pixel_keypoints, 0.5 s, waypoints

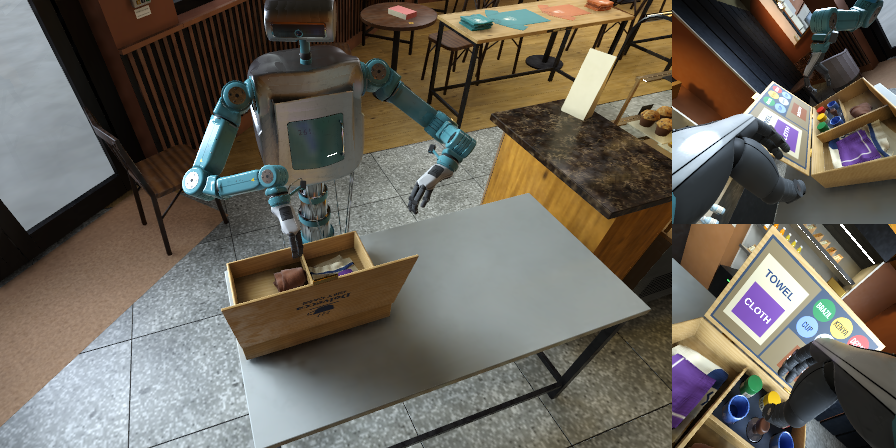R -123 70 1210, 6 80 60, 31 56 -77, 45, tips 15 18 124, 21 77 126, 4 78 125. L 253 -55 1228, -20 83 52, 66 -27 70, 45, tips 15 -17 124, 21 -77 125, 4 -77 125. Base. Camera 1162, -2 -71 -70

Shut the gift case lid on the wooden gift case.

R462458336466514336471529331t500501500i500497500m500497500 L593419500587467503574477497t500500500i500500500m500500500 B500500500
